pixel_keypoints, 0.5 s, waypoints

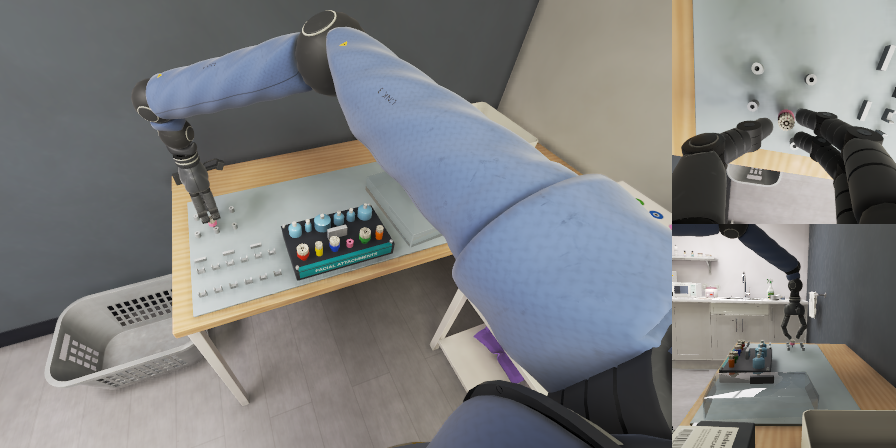R -384 -40 970, 1 68 73, 45 65 -61, 25, tips 0 -25 177, 15 23 178, -15 23 178. Camera 757, 0 -68 -73

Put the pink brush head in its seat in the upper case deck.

R362442518373482514375493520t500501500i500499500m500499500
